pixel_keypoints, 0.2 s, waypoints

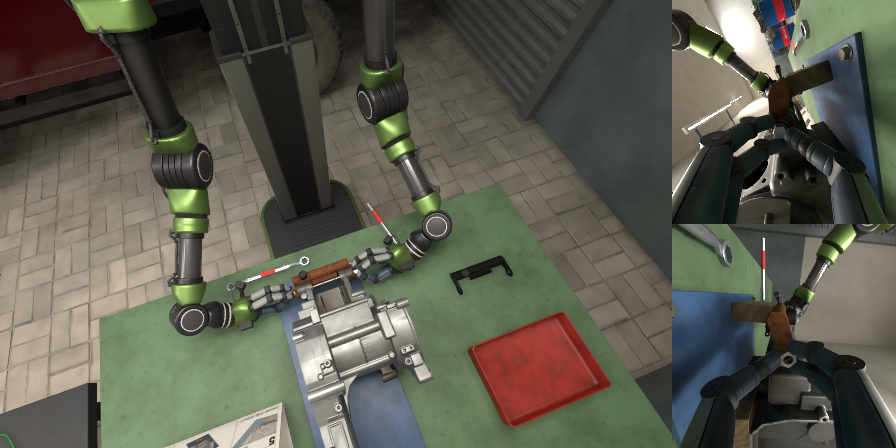R -121 183 829, 94 -32 10, -11 -58 -81, 7, tips 0 -11 143, 12 12 145, -12 13 145. L 60 126 846, -94 31 -10, 19 77 61, 2, tips 0 9 142, 12 -18 148, -12 -2 143. Base. Camera 1682, -5 -44 -90

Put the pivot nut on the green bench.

R407630499453609493451601507t500509497i500492497m500493497 L563547501521572500520566505t500487493i500519493m500496502 B500500500
